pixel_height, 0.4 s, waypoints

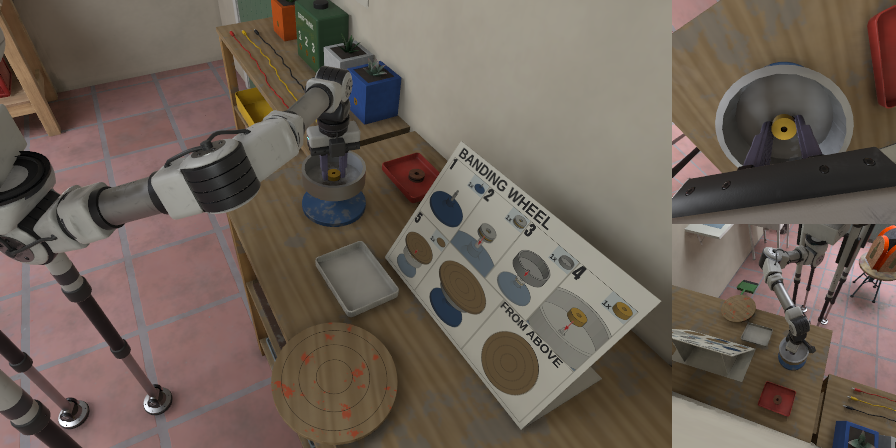R -8 665 836, 0 100 0, 97 0 24, 31. Base. Camera 766, 0 71 71, 100 0 0

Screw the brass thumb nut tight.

R333172101500492500469 B500500500
